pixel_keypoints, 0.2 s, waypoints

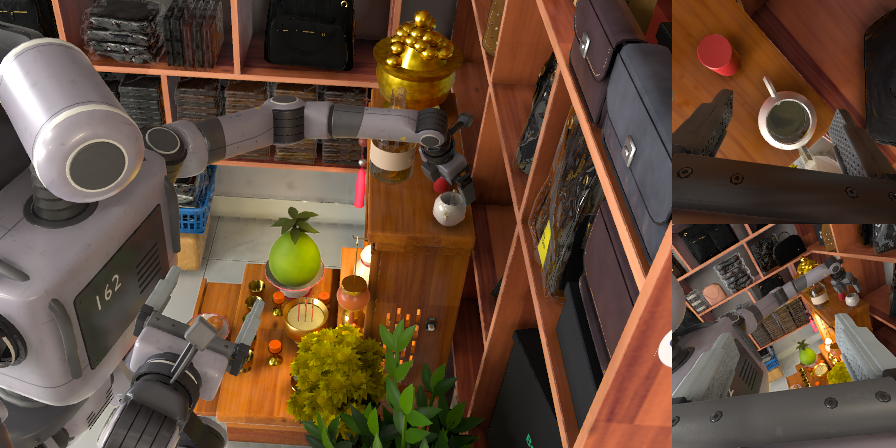R -143 86 886, 21 -58 79, 93 38 3, 94. L 252 -84 1638, 32 50 81, 58 57 -58, 94. Camera 1913, 4 -76 -65

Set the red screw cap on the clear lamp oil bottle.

R339720500 L602379499633440505594402500
